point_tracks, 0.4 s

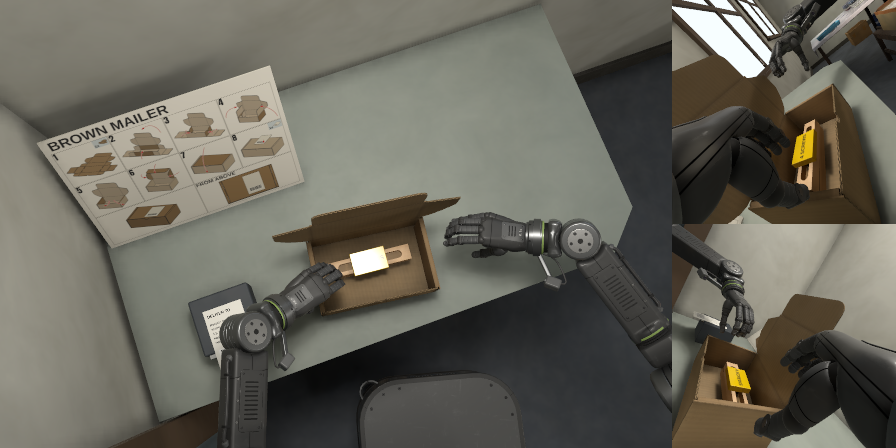R 234 43 1206, -60 23 76, -78 -36 -51, 61, tips 12 2 105, 17 76 105, 4 76 105, -10 77 102, -23 77 91. L -17 125 1222, 30 -2 95, -74 62 25, 44, tips 13 -11 105, 18 -68 106, 3 -67 106, -11 -69 102, -23 -70 91. Base. Camera 2092, 1 -19 -98
0: (515.5, 232.0, 1.115)
1: (477.2, 253.9, 1.227)
2: (447.0, 238.8, 1.185)
3: (0.012, 0.002, 0.105)
4: (0.017, 0.076, 0.105)
5: (0.004, 0.076, 0.105)
6: (-0.010, 0.077, 0.102)
7: (-0.023, 0.077, 0.091)
10: (303.9, 298.8, 1.108)
11: (313.4, 300.3, 1.230)
12: (338.6, 280.0, 1.214)
13: (0.013, -0.011, 0.105)
14: (0.018, -0.068, 0.106)
15: (0.003, -0.067, 0.106)
16: (-0.011, -0.069, 0.102)
17: (-0.023, -0.070, 0.091)
base: (0.000, 0.000, 0.000)

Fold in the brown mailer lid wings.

0: (547.3, 229.0, 1.120)
1: (493.4, 250.2, 1.219)
2: (474.0, 222.6, 1.176)
4: (0.017, 0.077, 0.105)
6: (-0.010, 0.076, 0.102)
10: (276.5, 300.7, 1.129)
11: (292.4, 302.0, 1.250)
12: (321.3, 291.1, 1.228)
13: (0.012, -0.011, 0.105)
14: (0.018, -0.067, 0.106)
